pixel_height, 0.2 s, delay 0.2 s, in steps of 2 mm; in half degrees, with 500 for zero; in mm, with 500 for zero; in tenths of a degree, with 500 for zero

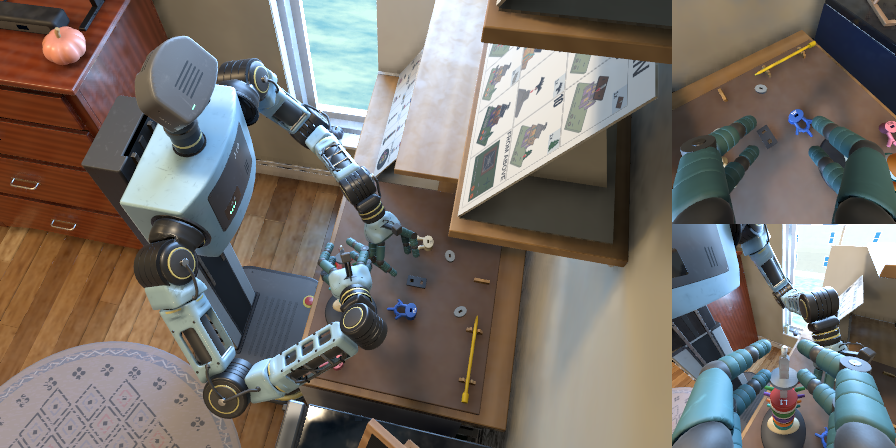R -80 1145 587, -21 39 90, 97 -1 23, 26, tips 19 -21 131, 19 22 131, -19 22 131, -19 -22 131. L 48 1330 655, 42 76 -49, -76 0 -65, 57, tips 19 37 131, 19 -36 131, -19 -36 131, -19 36 131. Base. Camera 2257, -7 87 50, 100 8 0

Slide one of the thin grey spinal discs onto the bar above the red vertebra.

R342261532500500500501t500500500m500472488r500526489 L399259464500500500501t500500500i500500500m500500500r500500500 B500500500
